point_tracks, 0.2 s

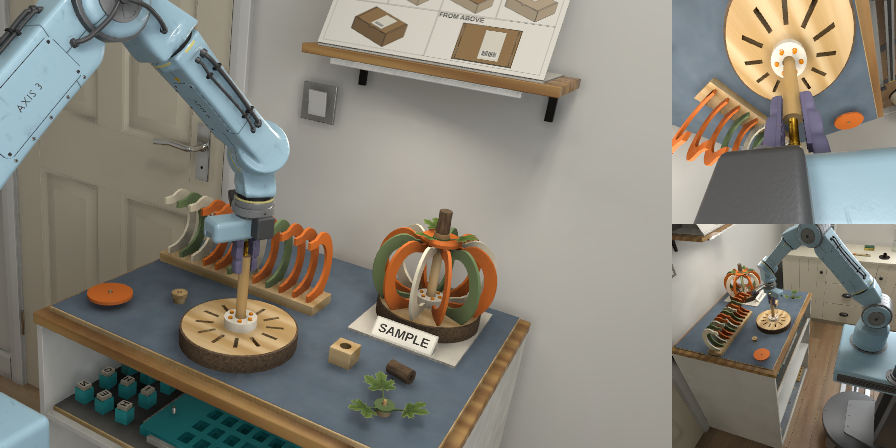R -145 66 1097, -12 93 34, -78 12 -61, 17. Base. Camera 610, 12 -93 -34
0: (253.3, 194.0, 1.056)
1: (257.2, 260.7, 1.108)
2: (238.2, 264.2, 1.086)
base: (0.000, 0.000, 0.000)

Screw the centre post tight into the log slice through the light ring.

0: (254.2, 196.6, 1.054)
1: (257.9, 265.4, 1.098)
2: (239.3, 264.7, 1.092)
